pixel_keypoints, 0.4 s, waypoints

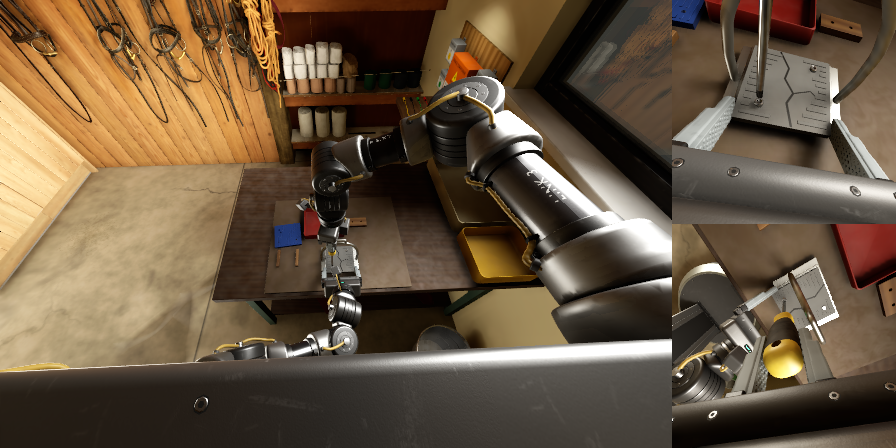R -11 54 695, 0 57 82, 22 -80 55, 32. L 16 166 836, -4 -35 94, 100 -4 3, 101. Base. Head -2 55. Camera 817, 0 -57 -82

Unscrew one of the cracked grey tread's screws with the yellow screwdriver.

R494491500491528517498524483 L506599500519567500489569500 B500500500
